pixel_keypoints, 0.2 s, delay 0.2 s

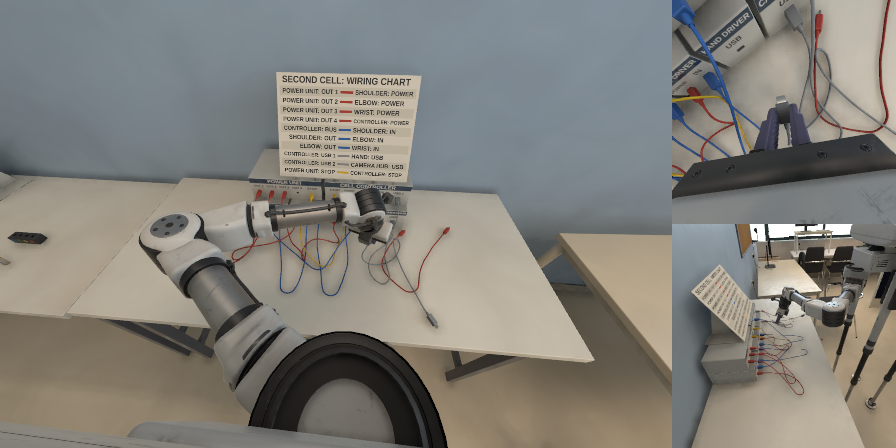R 106 45 696, 16 38 91, 90 33 -29, 16. Base. Head 5 49. Camera 635, 0 -66 -75

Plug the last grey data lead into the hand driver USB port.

R535486572529506558534507572 E500500
